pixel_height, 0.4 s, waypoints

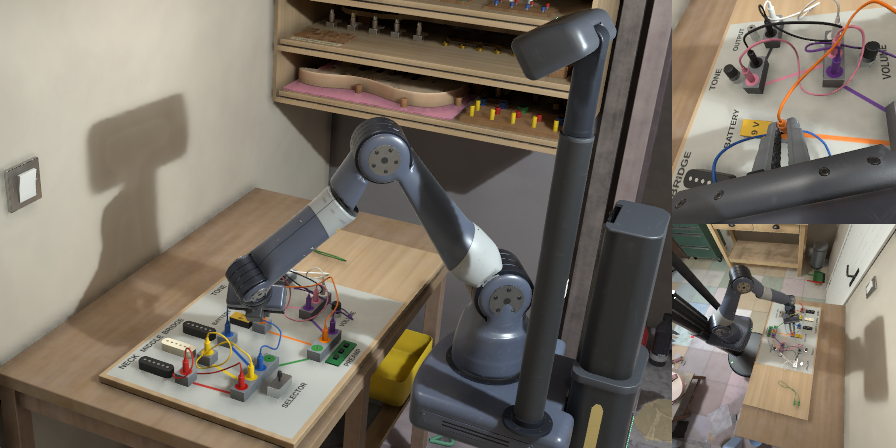R -103 964 1607, 6 72 69, 100 0 -9, 11. Base. Camera 1035, 2 43 90, 100 -5 0

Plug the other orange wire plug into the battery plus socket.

R261312065499500500489 B500500500
